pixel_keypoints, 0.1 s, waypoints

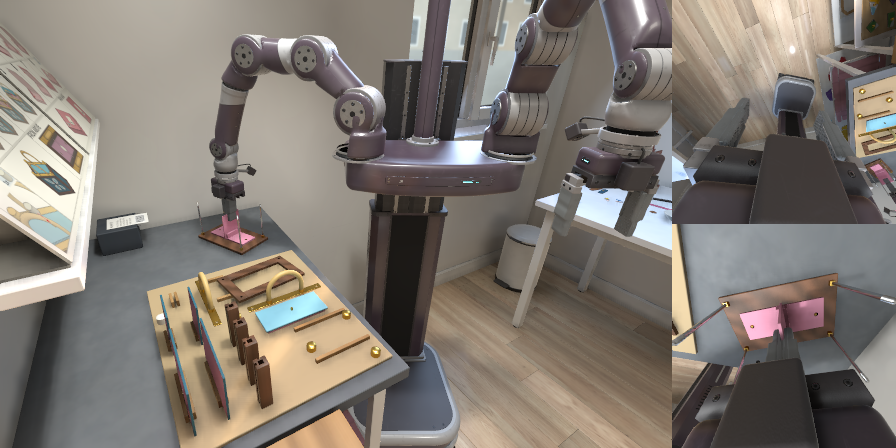R -336 -26 1123, -6 88 47, -85 -29 44, 3. L 413 4 565, -1 89 45, -100 -1 -2, 94. Base. Camera 578, 1 -89 -45

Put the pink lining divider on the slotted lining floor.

R391434500398489498391484503 L783392500 B500500500
